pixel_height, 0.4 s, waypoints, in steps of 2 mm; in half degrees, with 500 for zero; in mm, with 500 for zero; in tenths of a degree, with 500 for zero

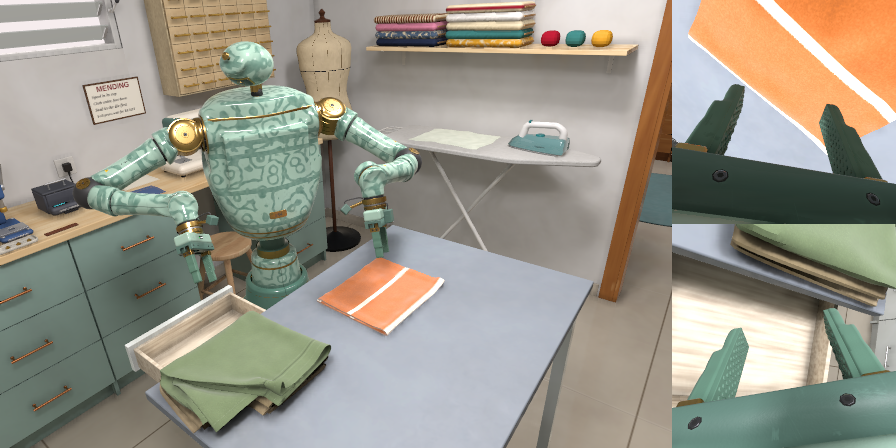R -386 646 1050, 30 78 -55, -24 -50 -83, 64. L 97 640 1143, 12 93 -34, 29 30 91, 64. Base. Camera 1598, -2 43 90, 100 5 0

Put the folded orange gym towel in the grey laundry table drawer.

R204277476500500500500 L382251478500500500500 B531507566
